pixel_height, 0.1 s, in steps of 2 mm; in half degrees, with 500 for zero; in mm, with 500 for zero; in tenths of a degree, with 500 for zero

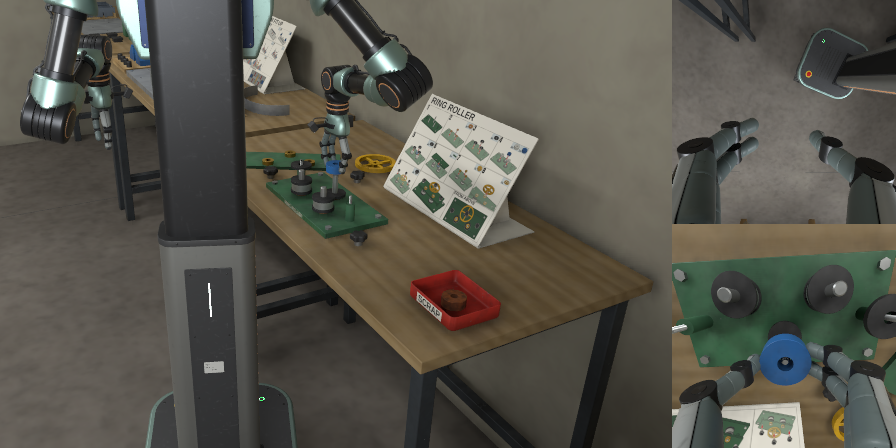R 21 711 1783, 0 100 1, -49 0 87, 45, tips 0 -31 145, 12 31 147, -12 31 147. L -588 646 1757, 0 100 0, 45 0 -89, 55, tips 0 37 145, 12 -35 147, -12 -36 147. Base. Camera 1687, 1 45 89, 100 -3 0

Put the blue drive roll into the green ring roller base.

R335169479500500500485t500525491i500479494m500479494 L104138521500500500501t500501500i500499500m500500500 B500500500
